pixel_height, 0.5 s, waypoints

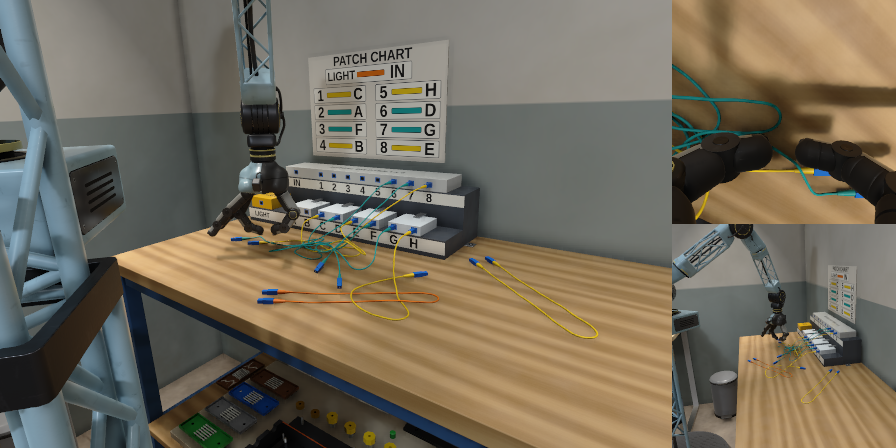R -179 298 968, -3 100 1, -100 -3 6, 17, tips 0 -21 158, 30 124 157, 0 19 160, -30 125 157. Base. Camera 347, -1 28 96, 100 4 0

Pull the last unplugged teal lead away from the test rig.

R267248010500500500489t500506500i500501500m500495500r500500500 B500500500
